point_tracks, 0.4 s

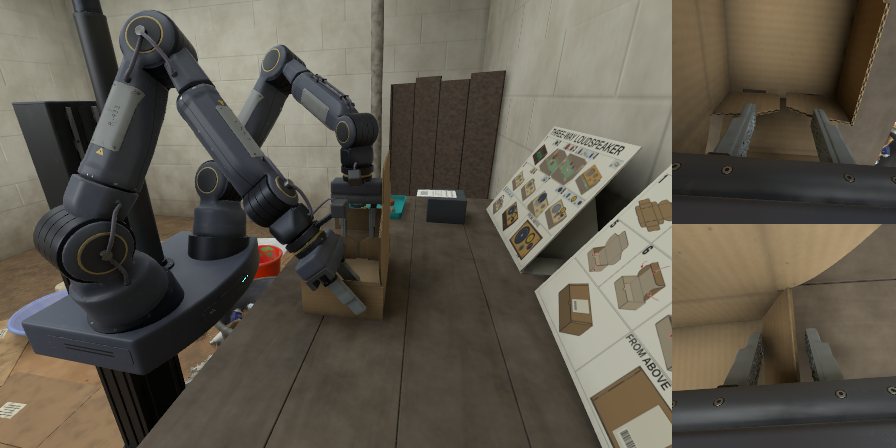R 40 128 566, 65 74 15, -21 36 -91, 41. L 51 17 752, 3 94 35, -98 -4 21, 53. Base. Camera 1219, -3 -93 -36
0: (312.1, 246.2, 0.549)
1: (360.7, 287.5, 0.594)
2: (355.8, 307.4, 0.539)
10: (356.5, 179.0, 0.710)
11: (341.4, 229.7, 0.760)
12: (373.0, 231.1, 0.744)
base: (0.000, 0.000, 0.000)

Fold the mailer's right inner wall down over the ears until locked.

0: (313.4, 249.8, 0.543)
1: (360.8, 297.8, 0.570)
2: (359.1, 304.6, 0.551)
10: (356.1, 183.2, 0.714)
11: (341.0, 233.3, 0.764)
12: (372.7, 234.9, 0.749)
